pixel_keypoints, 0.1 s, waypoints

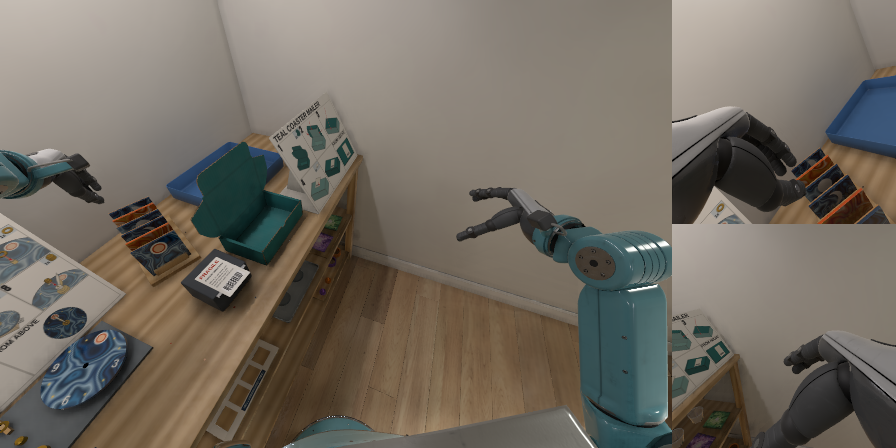R 274 -20 499, -57 12 81, 49 -74 46, 96, tips 15 -12 123, 21 106 124, 4 106 125. L -482 -62 485, -2 42 91, 62 72 -31, 17, tips 15 -31 125, 21 -63 125, 4 -62 125. Base. Camera 620, 0 -68 -73

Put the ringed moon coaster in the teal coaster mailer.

R706467500 L173394488255459497246441497t499501500i500500500m500500500 B500500500
